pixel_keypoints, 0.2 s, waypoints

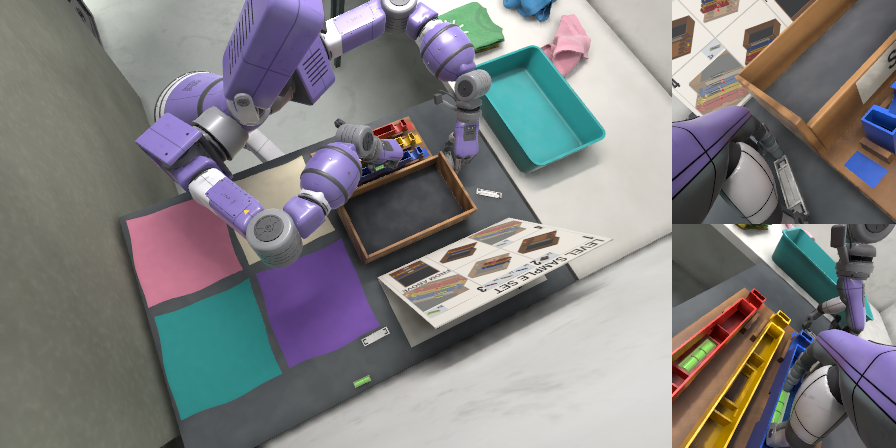R 130 -164 997, 0 40 92, 91 -38 17, 24, tips 15 20 124, 15 73 126, 7 45 63, -10 43 56. L 340 -189 1046, -4 32 95, -14 -94 32, 44, tips 15 -7 124, 15 -89 125, 6 -43 74, -10 -40 66. Base. Camera 933, 4 -32 -95

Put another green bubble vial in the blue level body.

R550373500540415501549409499t500509498i500492499m500499501r500500500 L628371501611394498614415504t500492500i500508500m500500498r500500498 B500500500
